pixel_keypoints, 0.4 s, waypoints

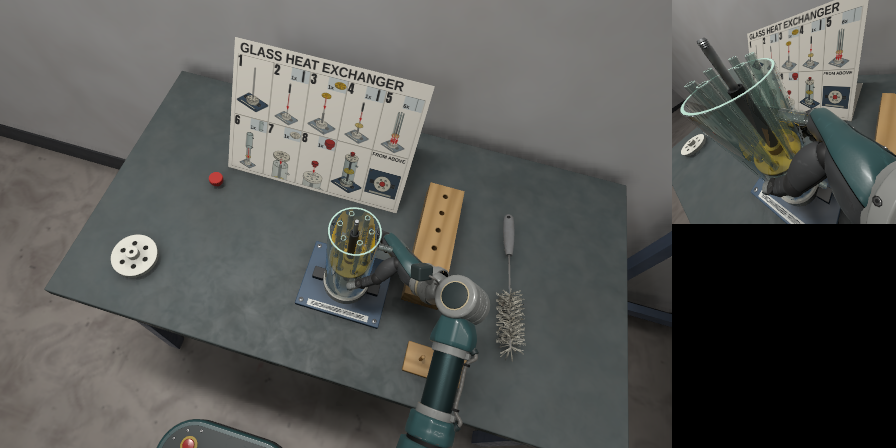R 33 71 848, -84 24 48, 3 -88 48, 87, tips 16 -1 124, 21 105 125, 4 98 126, -13 96 122, -28 97 106. Base. Camera 918, 4 -46 -89

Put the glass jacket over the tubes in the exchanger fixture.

R574535502516597499517515503t500496500i500501500m500504500r500503500l500503498 B500500500
